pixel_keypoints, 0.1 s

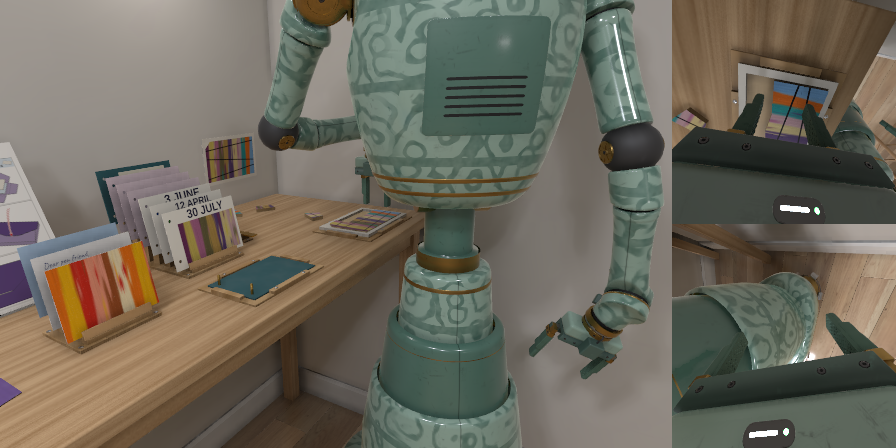R 487 298 979, -30 73 61, 92 40 -3, 110. L 113 -64 1247, 3 95 31, 82 15 -55, 55. Base. Camera 1139, -2 -96 -28

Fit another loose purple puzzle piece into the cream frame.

R757654500 L526396493539461504517455505 B500500500
